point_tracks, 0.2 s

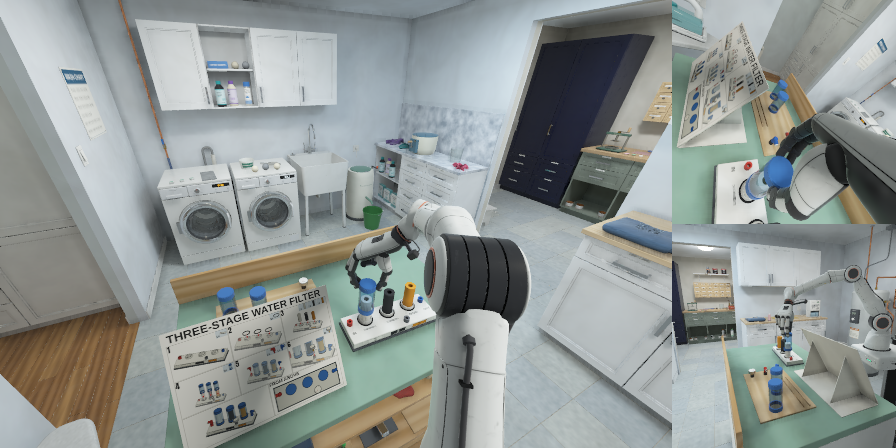R 105 195 857, -2 88 48, -95 -16 26, 49, tips 21 30 176, 34 101 178, 9 100 178, -15 61 80, -31 59 72. Base. Camera 1644, 0 -88 -48
0: (369.9, 252.3, 0.799)
1: (377.4, 284.6, 0.848)
2: (356.8, 280.0, 0.866)
3: (0.021, 0.030, 0.176)
4: (0.034, 0.101, 0.178)
5: (0.009, 0.100, 0.178)
6: (-0.015, 0.061, 0.080)
7: (-0.031, 0.059, 0.072)
base: (0.000, 0.000, 0.000)

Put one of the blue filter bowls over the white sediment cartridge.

0: (369.4, 258.3, 0.809)
1: (374.6, 289.3, 0.860)
2: (358.7, 285.6, 0.874)
3: (0.023, 0.049, 0.173)
4: (0.033, 0.092, 0.176)
5: (0.009, 0.091, 0.175)
6: (-0.014, 0.060, 0.079)
